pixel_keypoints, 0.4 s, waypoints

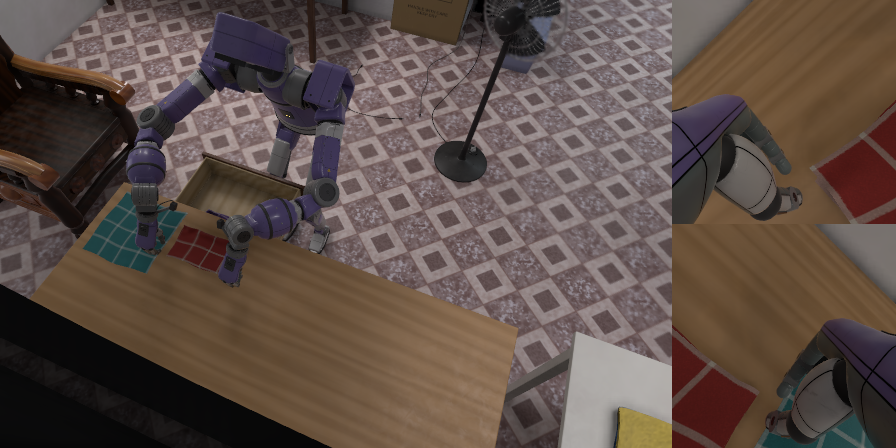R -593 74 1510, 1 34 94, -28 91 -32, 7, tips 15 32 124, 16 63 125, 7 44 74, -10 40 66. L -325 171 1458, 10 37 92, 47 -84 28, 7, tips 15 -31 124, 16 -62 125, 6 -44 74, -10 -40 66. Base. Camera 2184, 1 -52 -86

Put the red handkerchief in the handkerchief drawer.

R313502494324521492323528493t500500500i499501500m500500500r500500500 L388551492404567490396579487t500500500i500500500m500500500r500500500 B500500500
